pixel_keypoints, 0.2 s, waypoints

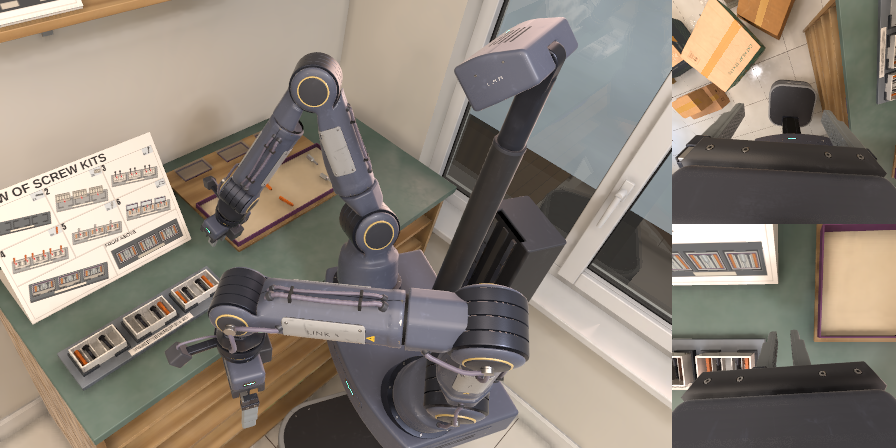R -298 36 1391, -39 45 80, 64 -48 59, 18. L -152 254 874, -13 69 71, -35 -70 62, 110. Base. Camera 1135, 13 -69 -71

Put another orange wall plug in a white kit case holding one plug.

R403465527388508524400497524 L404678500394687500413796500 B500500500
